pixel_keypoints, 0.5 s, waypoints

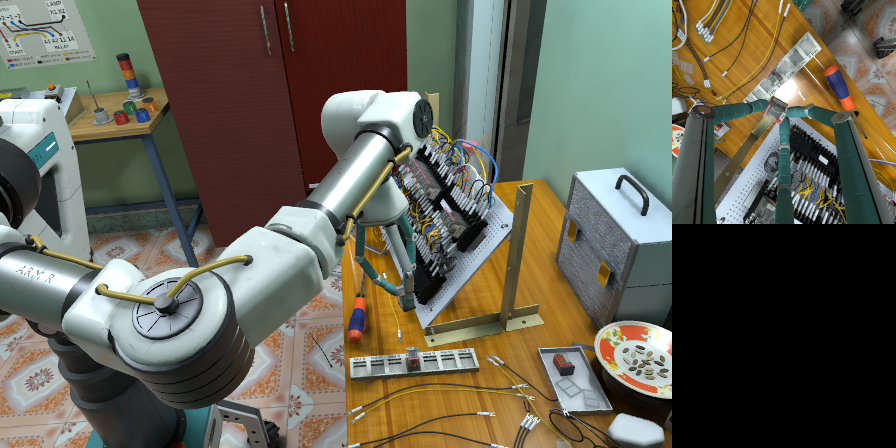R 106 107 765, 27 84 47, -27 -40 88, 19, tips 0 -30 199, 7 5 199, -7 5 200. Base. Camera 672, -11 -81 -57

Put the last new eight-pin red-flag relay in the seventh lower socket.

R505482605548556592539557571t500513497i493490496m507491497 B500500500
